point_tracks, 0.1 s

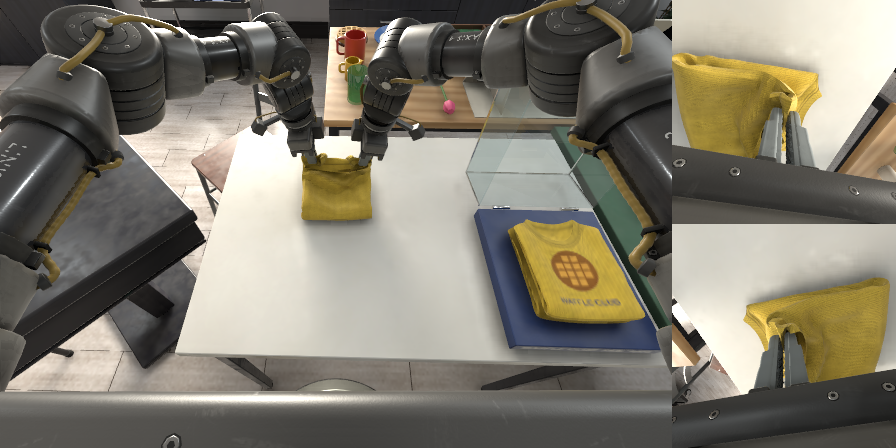R 66 -156 739, -13 40 91, -3 91 -41, 4. L -58 -163 744, 14 41 90, 3 -91 41, 6. Base. Head 0 56. Camera 619, 0 -56 -83
0: (375.3, 123.0, 0.630)
1: (362.6, 153.6, 0.744)
2: (362.7, 162.0, 0.734)
10: (298.6, 119.9, 0.636)
11: (311.3, 150.9, 0.750)
12: (310.7, 159.9, 0.739)
base: (0.000, 0.000, 0.000)
head: (-0.002, 0.977)

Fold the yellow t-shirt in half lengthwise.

0: (376.7, 118.8, 0.607)
1: (363.3, 153.4, 0.718)
2: (363.5, 160.4, 0.709)
10: (296.8, 115.3, 0.612)
11: (310.2, 149.9, 0.724)
12: (309.5, 158.5, 0.712)
head: (-0.004, 0.976)
